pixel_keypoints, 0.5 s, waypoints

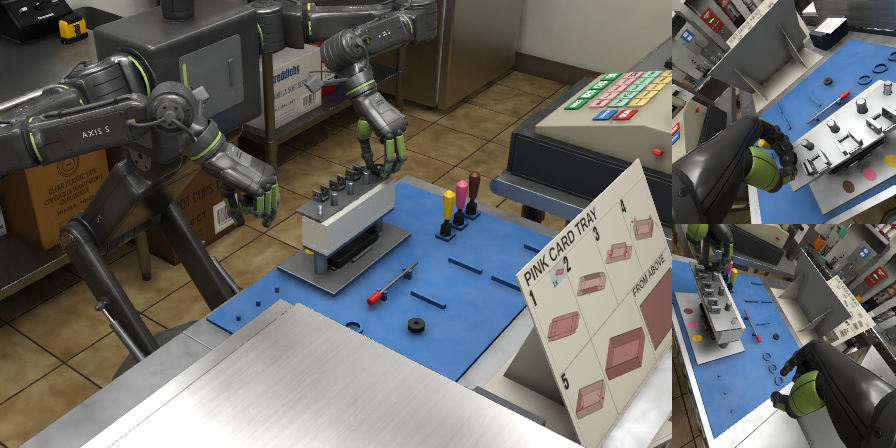R -130 -7 1270, 0 84 55, 100 3 -4, 15, tips 15 26 124, 15 68 125, 6 44 74, -10 40 66, -22 39 60. L 80 -109 1527, -1 84 55, -76 -36 54, 20, tips 16 -29 124, 25 -64 126, 6 -65 125, -10 -40 58, -21 -41 53. Base. Camera 908, 0 -84 -55

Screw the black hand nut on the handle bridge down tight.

R412391500408491500427492500t500500500i500500500m500500500r500501499l501500499 L544326500538408499545417501t501471488i497517494m500514494r499497497l500499498 B500500500
